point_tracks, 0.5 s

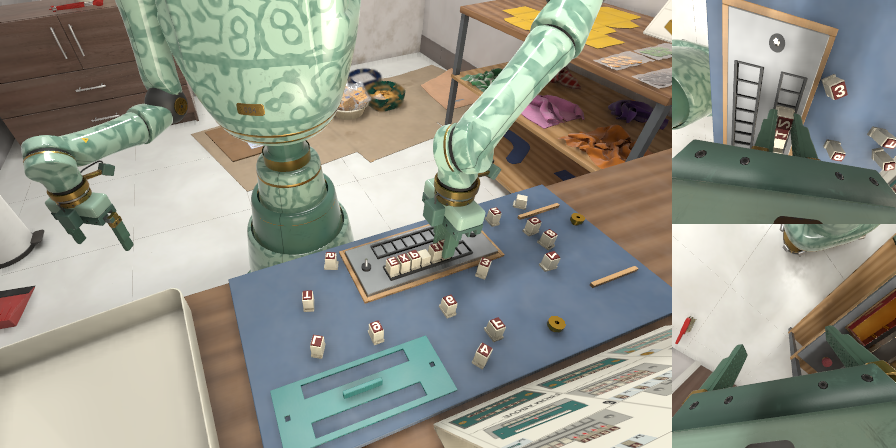R -504 36 851, 5 73 69, 97 11 -19, 110. L 198 40 720, 5 73 69, 35 63 -69, 20. Base. Camera 585, -5 -73 -69
0: (73.9, 196.8, 0.768)
1: (76.6, 236.0, 0.863)
2: (128.3, 243.2, 0.838)
10: (453.2, 193.9, 0.638)
11: (448.8, 252.2, 0.706)
12: (437.1, 237.6, 0.734)
base: (0.000, 0.000, 0.000)

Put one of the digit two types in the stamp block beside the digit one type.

0: (74.0, 196.8, 0.768)
1: (76.6, 236.0, 0.863)
2: (128.3, 243.2, 0.838)
10: (452.9, 195.8, 0.640)
11: (448.3, 253.3, 0.709)
12: (437.2, 239.4, 0.735)
